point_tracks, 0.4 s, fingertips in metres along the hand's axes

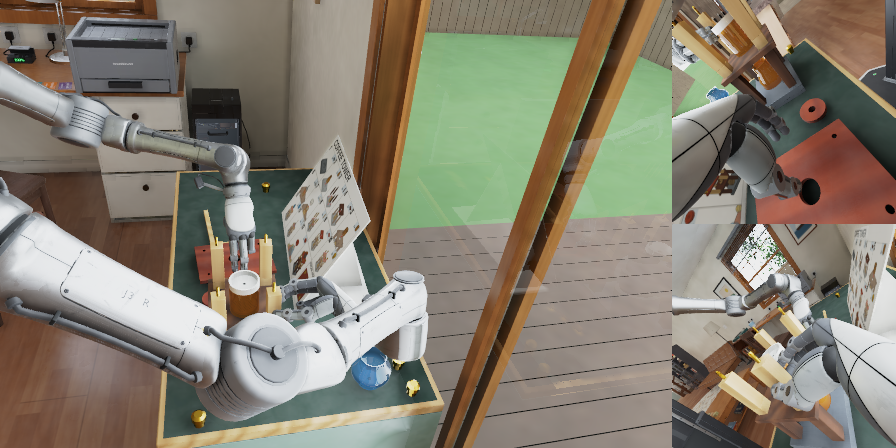R -104 150 921, -98 21 -1, -14 -59 80, 18, tips 16 34 134, 25 68 135, 7 68 135, -11 46 60. L -247 81 1254, -8 82 57, -31 -56 77, 65, tips 12 -10 134, 26 -91 136, 6 -91 135, -11 -44 71. Base. Camera 866, 9 -82 -57
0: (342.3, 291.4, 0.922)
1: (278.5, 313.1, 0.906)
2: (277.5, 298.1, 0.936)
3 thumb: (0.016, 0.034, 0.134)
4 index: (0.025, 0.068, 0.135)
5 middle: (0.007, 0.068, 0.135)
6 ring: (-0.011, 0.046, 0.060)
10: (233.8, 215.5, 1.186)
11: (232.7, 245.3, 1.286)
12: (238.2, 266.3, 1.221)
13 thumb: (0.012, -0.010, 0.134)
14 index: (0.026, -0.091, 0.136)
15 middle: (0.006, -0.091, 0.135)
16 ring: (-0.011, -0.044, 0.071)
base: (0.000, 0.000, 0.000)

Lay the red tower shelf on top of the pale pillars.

0: (342.1, 292.0, 0.923)
1: (278.3, 314.1, 0.905)
2: (277.2, 298.3, 0.937)
3 thumb: (0.016, 0.033, 0.134)
4 index: (0.025, 0.069, 0.135)
5 middle: (0.007, 0.069, 0.135)
10: (234.3, 225.4, 1.203)
11: (233.5, 255.8, 1.298)
12: (238.1, 273.3, 1.244)
13 thumb: (0.014, -0.018, 0.134)
14 index: (0.026, -0.084, 0.136)
15 middle: (0.006, -0.083, 0.135)
16 ring: (-0.011, -0.043, 0.071)
